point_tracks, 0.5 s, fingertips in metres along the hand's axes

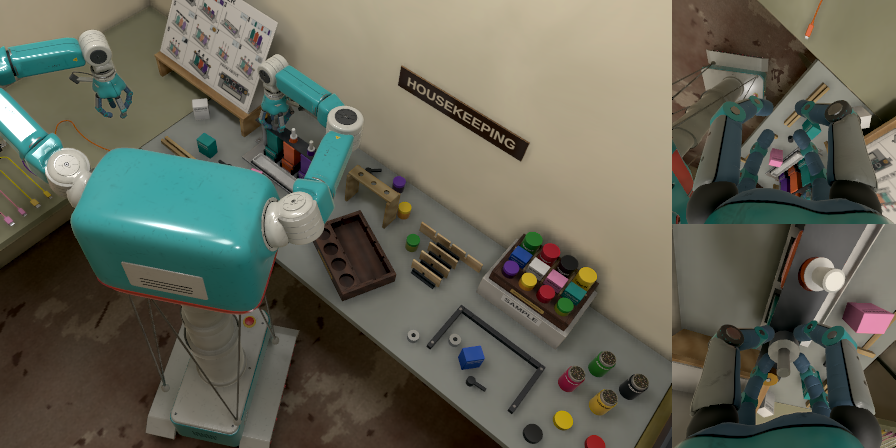R -181 -307 1885, -4 55 83, -91 32 -26, 32, tips 0 -22 122, 23 0 123, 0 23 123, -23 0 122. L -611 -320 1725, -3 57 82, -67 -63 41, 35, tips 0 24 123, 24 0 123, 0 -24 123, -24 0 123. Base. Camera 1545, 4 -56 -83
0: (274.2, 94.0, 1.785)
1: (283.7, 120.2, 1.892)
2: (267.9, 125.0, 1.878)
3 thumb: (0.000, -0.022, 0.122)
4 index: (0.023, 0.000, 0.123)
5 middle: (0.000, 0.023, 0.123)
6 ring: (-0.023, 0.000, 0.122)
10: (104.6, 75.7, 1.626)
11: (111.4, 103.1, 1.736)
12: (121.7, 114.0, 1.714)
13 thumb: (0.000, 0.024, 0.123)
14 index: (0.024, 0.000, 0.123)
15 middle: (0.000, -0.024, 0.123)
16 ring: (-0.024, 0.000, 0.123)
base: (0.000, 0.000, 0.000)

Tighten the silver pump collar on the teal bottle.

0: (274.6, 93.9, 1.786)
1: (279.2, 119.8, 1.892)
2: (272.9, 125.5, 1.878)
3 thumb: (0.000, 0.002, 0.108)
4 index: (-0.013, 0.000, 0.099)
5 middle: (0.000, -0.013, 0.098)
6 ring: (0.012, 0.000, 0.099)
10: (104.6, 75.9, 1.626)
11: (111.5, 103.3, 1.736)
12: (121.7, 114.0, 1.714)
